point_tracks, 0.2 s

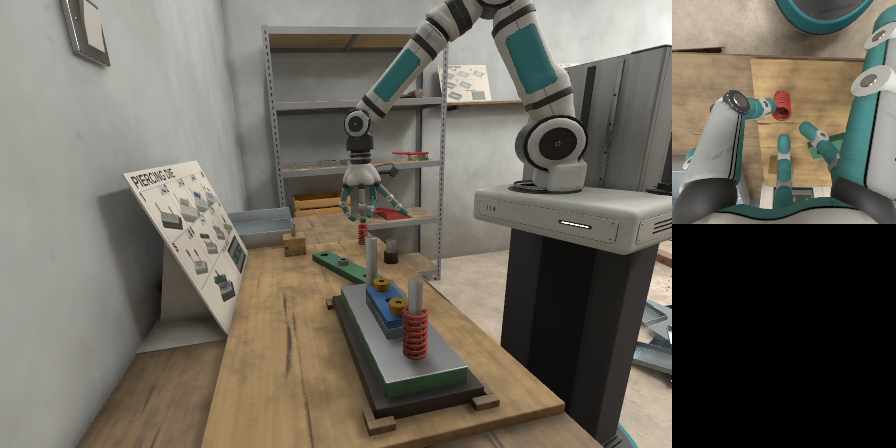R 78 -25 883, 6 96 26, -66 23 -72, 42, tips 0 -29 146, 113 -37 129, 17 23 147, -17 23 146, -113 -36 129. Base. Camera 1112, -6 -96 -26
0: (360.2, 172.8, 0.852)
1: (368.1, 212.3, 0.905)
2: (355.4, 216.8, 0.861)
3: (0.000, -0.029, 0.146)
4: (0.113, -0.037, 0.129)
5: (0.017, 0.023, 0.147)
6: (-0.017, 0.023, 0.146)
7: (-0.113, -0.036, 0.129)
base: (0.000, 0.000, 0.000)

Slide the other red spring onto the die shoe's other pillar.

0: (359.9, 179.1, 0.858)
1: (367.6, 217.8, 0.912)
2: (355.2, 222.7, 0.867)
5: (0.016, 0.023, 0.146)
6: (-0.017, 0.024, 0.146)
7: (-0.112, -0.036, 0.129)
